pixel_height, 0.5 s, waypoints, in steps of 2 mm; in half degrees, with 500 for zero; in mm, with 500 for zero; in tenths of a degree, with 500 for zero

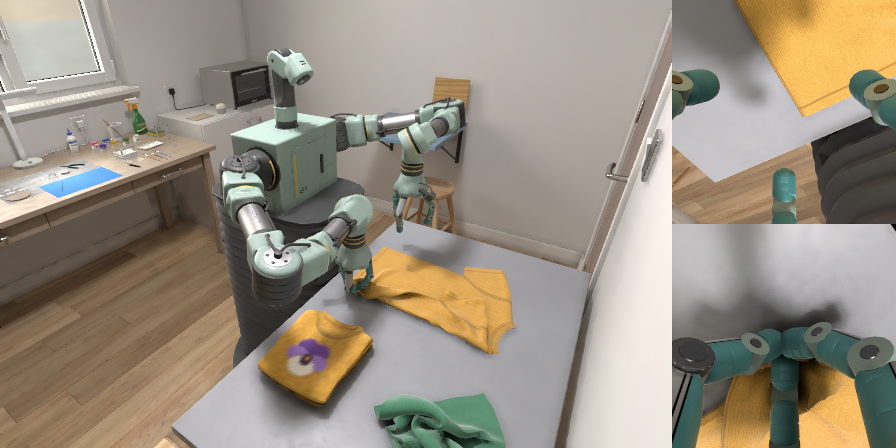R 33 687 841, 1 100 2, 34 -2 94, 0, tips 0 -8 144, 7 1 142, -7 5 143. L 197 571 1006, 0 100 0, -57 0 -82, 88, tips 0 52 146, 45 -26 147, -45 -26 146. Base. Camera 1483, -1 50 87, 100 2 0

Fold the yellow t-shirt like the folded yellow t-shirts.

R354279410491499507514t500517489i477490483m523486482 L407219456500500500501t500500500i500500500m500500500 B500500500
